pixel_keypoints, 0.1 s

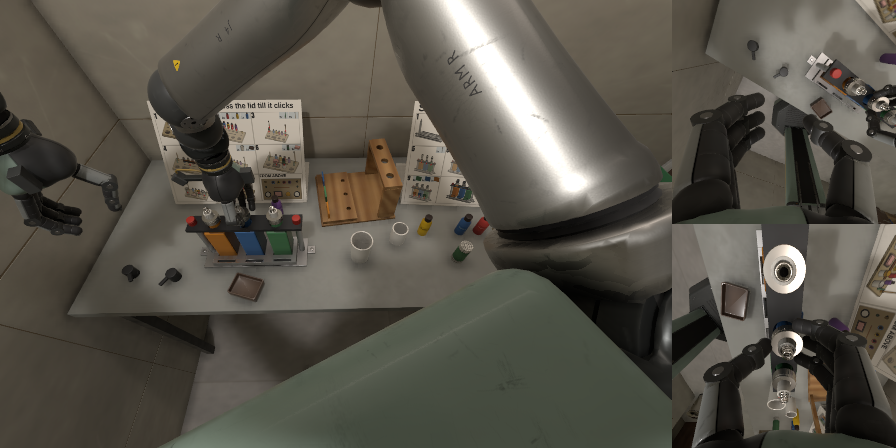R -220 -25 612, 0 57 82, -10 -82 57, 32, tips 0 -22 144, 23 18 145, 0 28 147, -23 18 145. L -424 -22 460, 0 57 82, 87 -41 28, 44, tips 0 32 145, 23 -30 147, 0 -30 147, -23 -30 147. Base. Head -26 55. Camera 667, 0 -57 -82

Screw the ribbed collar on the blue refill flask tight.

R386427503400491510409474494t500505499i500500501m500490498r500501500 L191400501276470499238489502t500500500i500500500m500500500r500501500
